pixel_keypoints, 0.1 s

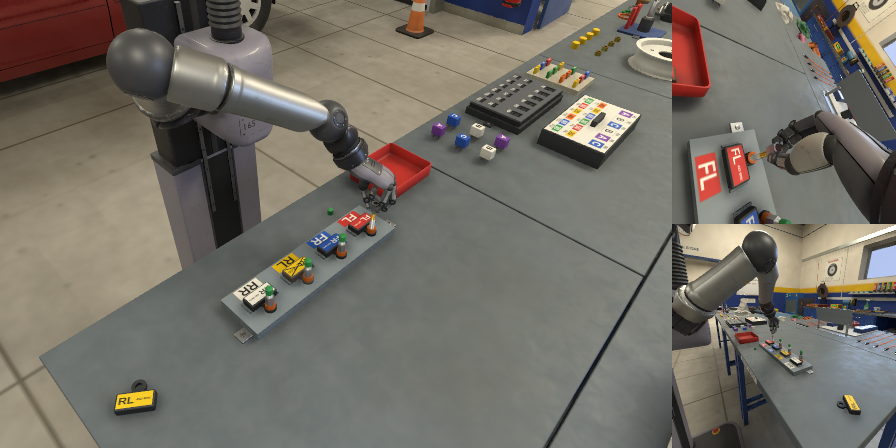R 75 -38 901, -5 73 68, 98 15 -9, 6, tips 12 30 105, 20 51 106, 5 47 105, -9 36 47. Base. Camera 1524, 4 -74 -68

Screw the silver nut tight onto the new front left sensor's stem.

R544394501532470500542472501t501508498i500494499m500498499r500500500 B500500500
